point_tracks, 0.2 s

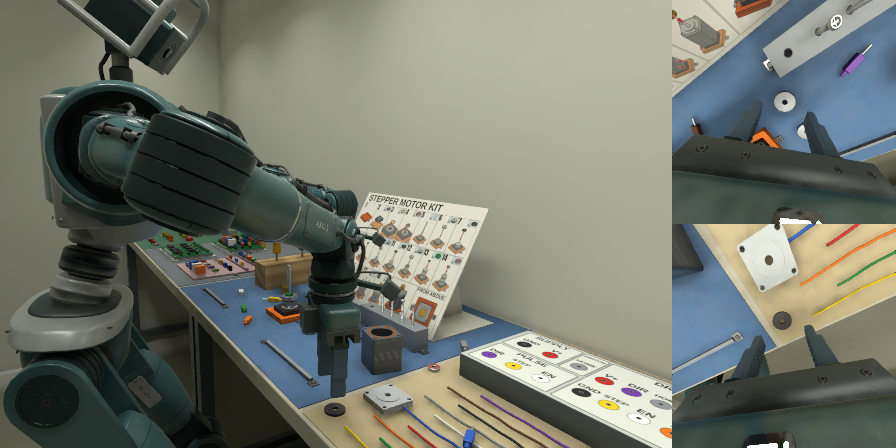R -7 225 668, -2 99 15, 30 15 -94, 56. L 8 164 1008, 0 99 16, -21 16 -96, 59. Base. Camera 386, 1 -99 -16
0: (331.5, 297.4, 0.650)
1: (323.0, 364.7, 0.703)
2: (338.1, 388.9, 0.632)
10: (338.9, 244.1, 0.988)
11: (335.0, 302.9, 0.969)
12: (342.3, 291.7, 1.046)
base: (0.000, 0.000, 0.000)

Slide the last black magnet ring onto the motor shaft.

10: (338.3, 253.3, 0.990)
11: (334.8, 311.5, 0.976)
12: (341.4, 300.8, 1.044)
